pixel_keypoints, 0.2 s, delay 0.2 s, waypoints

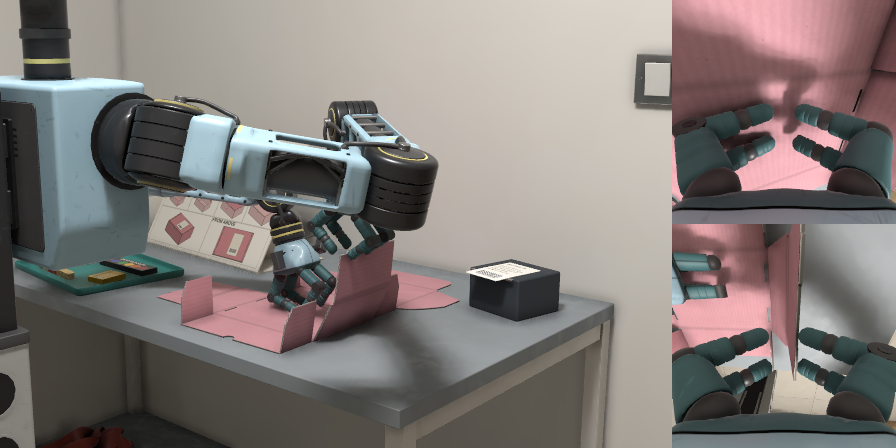R 22 55 1464, -2 96 29, 77 20 -60, 25, tips 19 -21 109, 19 21 109, -19 21 109, -19 -20 109. L -48 160 1630, 26 97 -2, 72 -21 -66, 18, tips 19 17 109, 19 -17 109, -19 -17 109, -19 17 109. Base. Camera 485, 0 -98 -20

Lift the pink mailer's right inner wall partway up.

R458511469459613474478621475t500503498i500495497m500496498r500504498 L455545502482638499463644503t500500499i500490505m500486508r500500500 B500500500
